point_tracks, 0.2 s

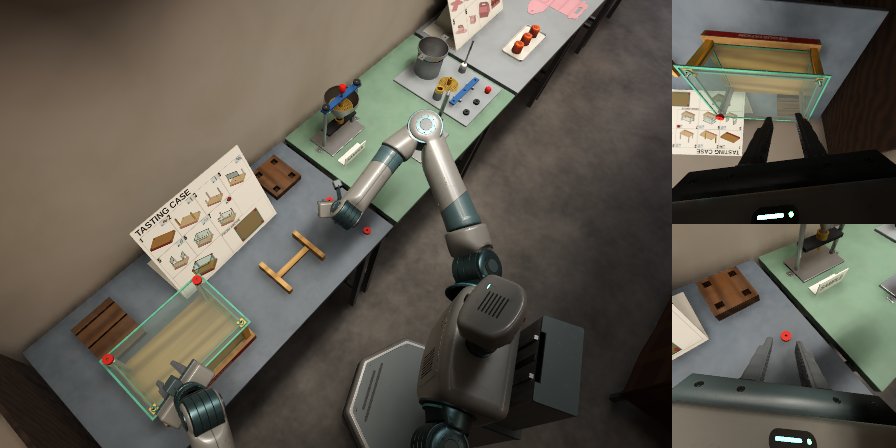R -15 -74 1584, -17 -18 97, 99 -6 16, 42. L -396 359 1096, -55 0 84, -51 79 -34, 42. Base. Camera 1437, 6 -48 -87
0: (336.7, 206.7, 1.468)
1: (321.7, 201.9, 1.579)
2: (339.5, 201.0, 1.589)
10: (182.1, 389.3, 0.996)
11: (159.9, 386.1, 1.086)
12: (176.4, 362.7, 1.107)
base: (0.000, 0.000, 0.000)

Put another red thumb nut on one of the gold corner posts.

0: (343.8, 203.1, 1.497)
1: (324.3, 200.2, 1.601)
2: (340.8, 195.2, 1.616)
10: (182.0, 389.4, 0.996)
11: (159.9, 386.2, 1.086)
12: (176.4, 362.8, 1.107)
